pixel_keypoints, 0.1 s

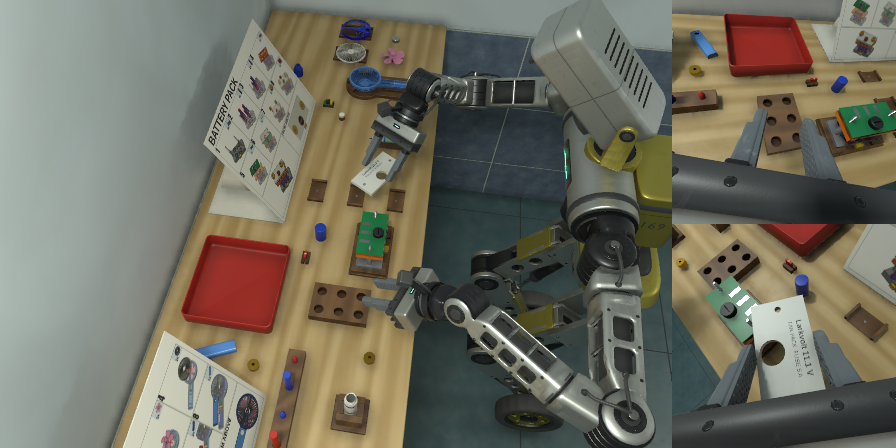R 97 -127 1385, -44 84 32, -75 -54 38, 59. L 76 134 1180, -69 -2 72, 52 -71 48, 35. Base. Camera 1224, -1 -56 -83

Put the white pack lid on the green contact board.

R548348491542432491515413485 L587611500 B500500500
